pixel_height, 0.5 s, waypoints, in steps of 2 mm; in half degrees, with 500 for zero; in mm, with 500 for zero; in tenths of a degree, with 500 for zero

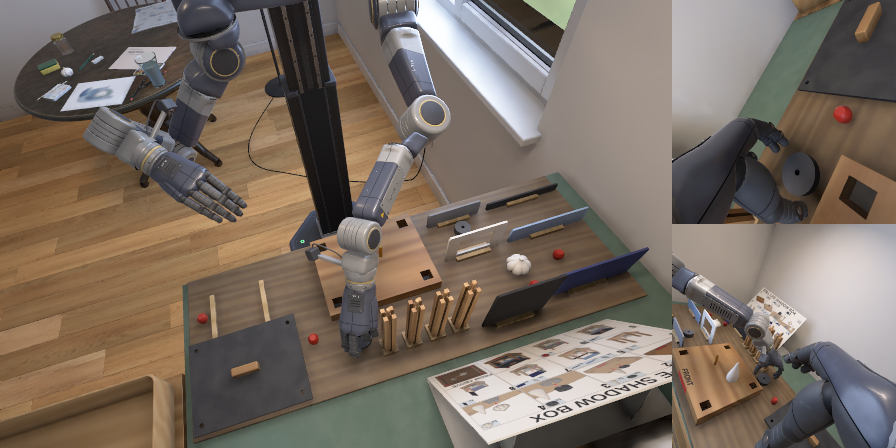R -291 552 481, 41 91 -2, 73 -34 -60, 96, tips 15 -12 123, 21 106 124, 4 106 125, -13 107 122, -28 104 102. L -47 808 295, 10 99 -2, 24 0 97, 72, tips 14 -3 124, 24 -90 126, 6 -90 125, -10 -40 66, -21 -39 59. Base. Camera 1708, -10 80 59, 99 12 0

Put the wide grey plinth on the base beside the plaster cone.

R224199578 L358334437500501500499t500499500i500500500m500500500r500500500l500500500 B500500500
